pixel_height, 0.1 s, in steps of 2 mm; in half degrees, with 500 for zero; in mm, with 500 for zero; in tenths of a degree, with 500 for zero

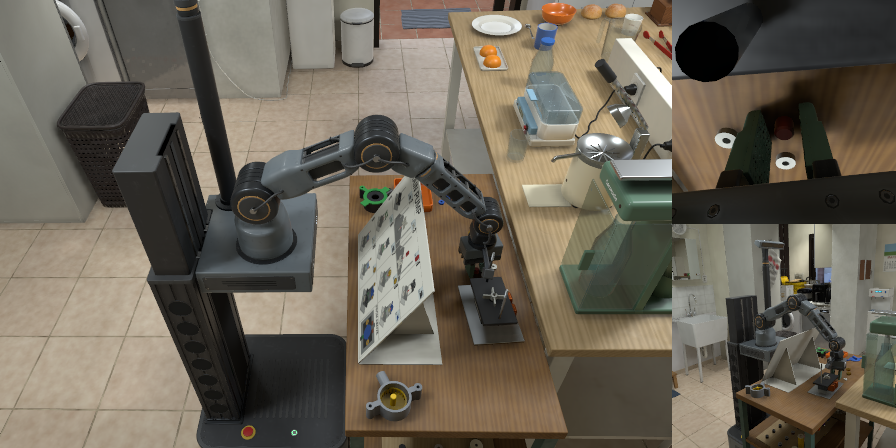R 329 1070 943, 1 100 0, -99 1 -15, 27. Base. Camera 1964, -3 69 73, 100 4 0

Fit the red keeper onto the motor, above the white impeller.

R475267447500500500500 B500500500
